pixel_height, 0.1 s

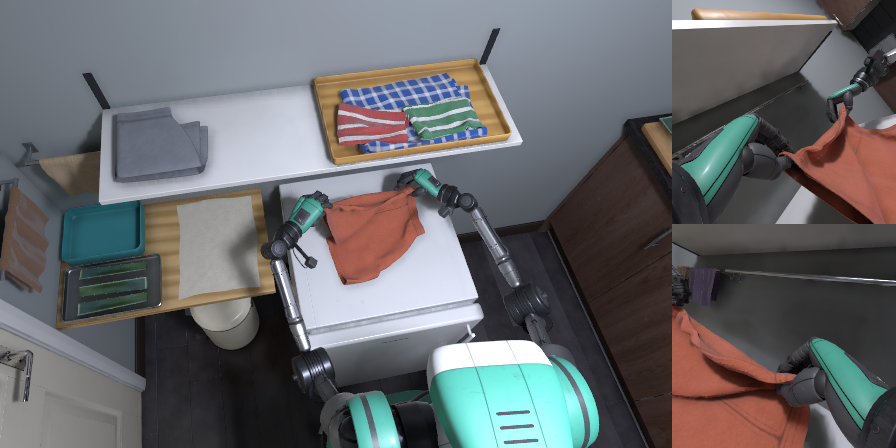R 253 1248 798, -68 72 16, -43 -56 71, 0, tips 15 39 124, 22 51 125, 3 51 125, -13 47 121, -28 49 110. L 20 1180 681, 44 68 59, -41 73 -55, 0, tips 15 -42 124, 22 -54 126, 4 -52 125, -13 -57 121, -27 -49 109. Base. Camera 1360, 4 88 47, 100 -4 0

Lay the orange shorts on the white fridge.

R399188112501501500500t502514495i498491497m501496498r500500500l500500500 L327211179499501500500t501487495i499510496m500503498r500500500l500500500 B500500500
